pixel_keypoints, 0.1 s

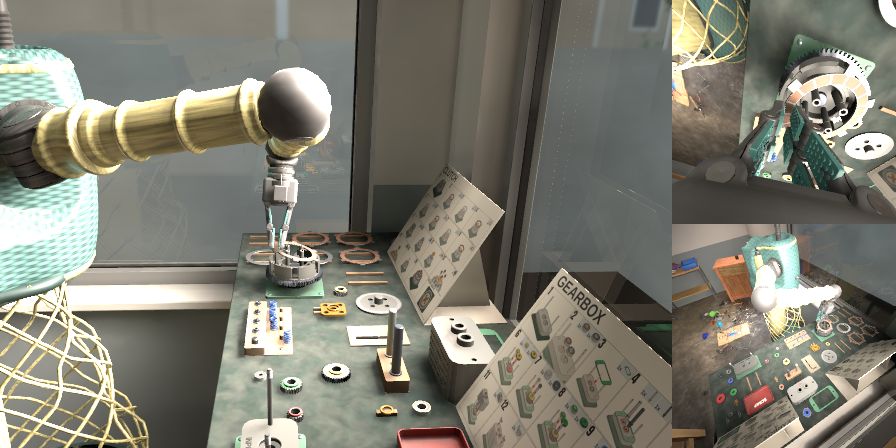R -142 39 1414, -7 100 3, 99 7 13, 11. Base. Camera 640, 3 -94 -33

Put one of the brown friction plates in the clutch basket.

R444456503436529503445530502 B500500500
